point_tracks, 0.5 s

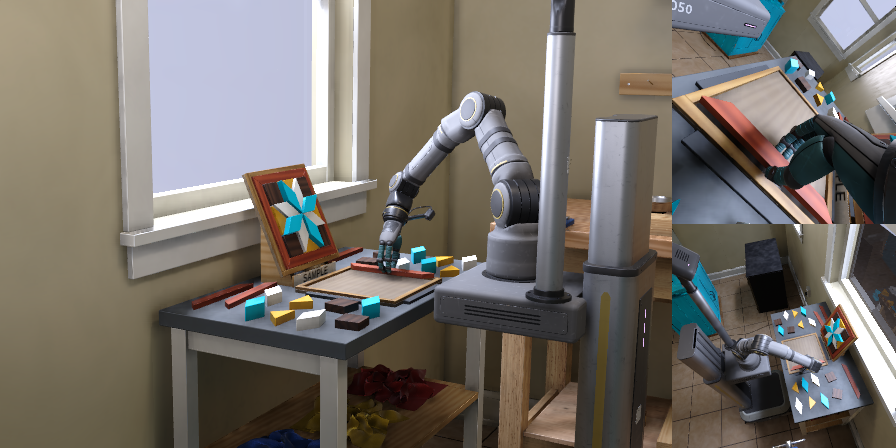R 134 108 2266, 0 98 18, -48 16 -86, 20, tips 13 22 104, 18 55 105, 3 55 105. Base. Camera 527, 1 -99 -17
0: (389.8, 218.8, 2.244)
1: (392.6, 264.8, 2.283)
2: (385.6, 268.1, 2.248)
3: (0.013, 0.022, 0.104)
4: (0.018, 0.055, 0.105)
5: (0.003, 0.055, 0.105)
base: (0.000, 0.000, 0.000)

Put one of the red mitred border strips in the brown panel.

0: (388.5, 221.8, 2.239)
1: (392.0, 266.9, 2.281)
2: (387.6, 269.9, 2.260)
3: (0.013, 0.026, 0.104)
4: (0.018, 0.054, 0.104)
5: (0.004, 0.053, 0.105)
